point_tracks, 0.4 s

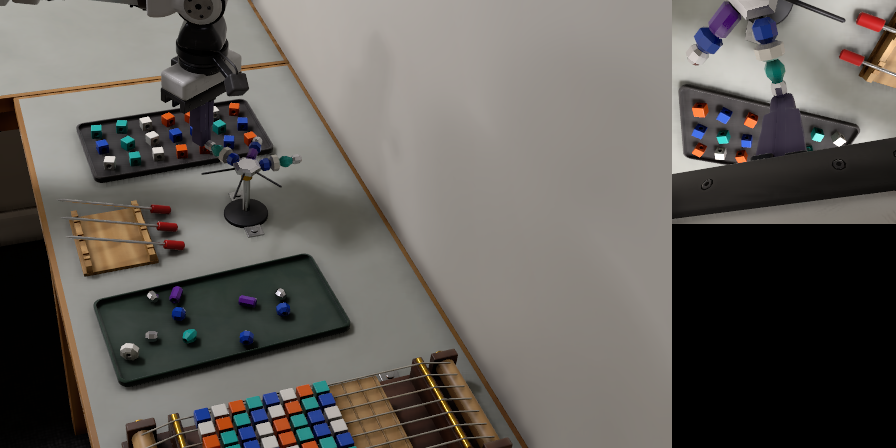R -192 -126 1446, -9 76 65, -63 46 -63, 0. Base. Camera 930, 7 -77 -64
0: (201.1, 61.7, 1.369)
1: (205.4, 131.4, 1.453)
2: (195.4, 137.1, 1.440)
base: (0.000, 0.000, 0.000)

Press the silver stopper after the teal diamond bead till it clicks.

0: (201.2, 62.5, 1.369)
1: (207.5, 132.9, 1.452)
2: (197.5, 138.6, 1.439)
base: (0.000, 0.000, -0.003)
